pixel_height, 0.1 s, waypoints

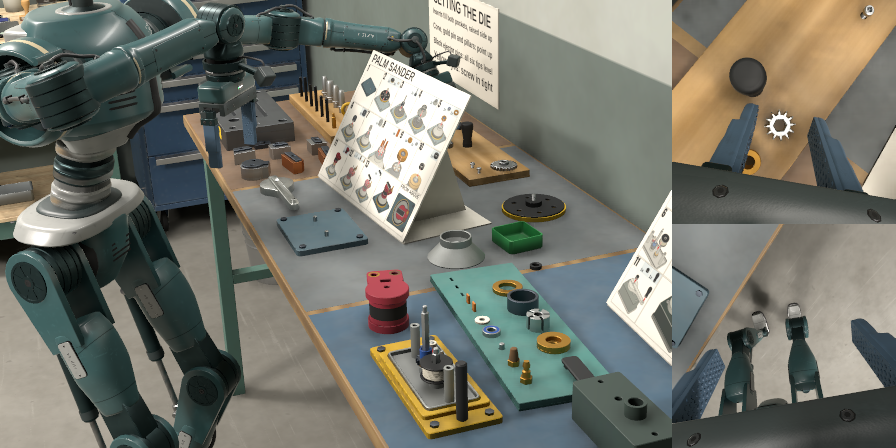R -205 569 1693, 0 100 0, -39 0 -92, 110. L 203 769 2345, 32 89 -34, -73 0 -68, 44. Base. Camera 832, -2 39 92, 100 6 0

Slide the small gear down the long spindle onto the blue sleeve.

R232147263 L445128059500500500500 B500500500
